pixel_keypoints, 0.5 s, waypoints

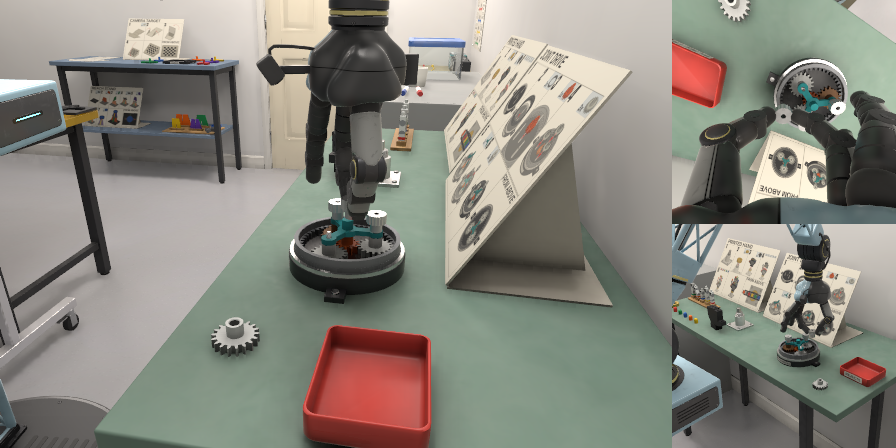R 20 -36 553, -2 91 41, -21 -40 89, 18, tips 0 -23 175, 30 95 176, 0 19 177, -30 94 176. Camera 313, 1 -92 -40

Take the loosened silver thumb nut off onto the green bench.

R541300455531471473541461445t500520491i500500500m500471486r500500500
